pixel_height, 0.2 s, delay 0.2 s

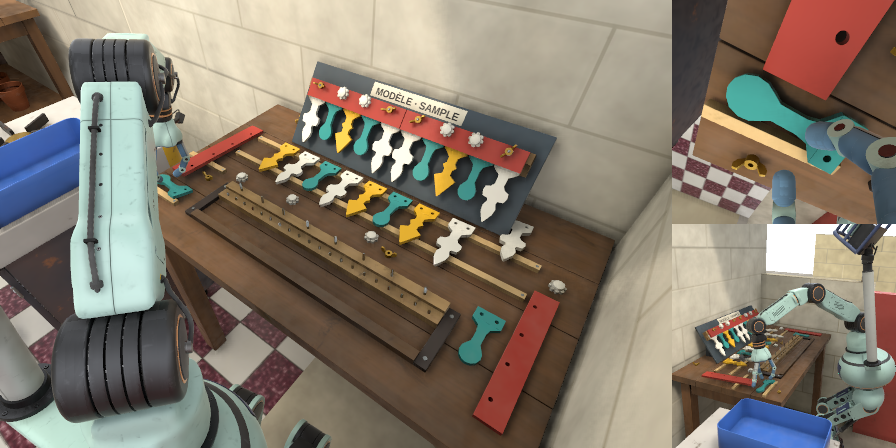R -451 621 802, -19 97 -14, 74 5 -67, 83, tips 0 -95 140, 23 13 147, -23 13 147. Base. Camera 676, -1 71 70, 100 2 0

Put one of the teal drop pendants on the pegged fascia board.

R165172050501500500501i500500500m500500500
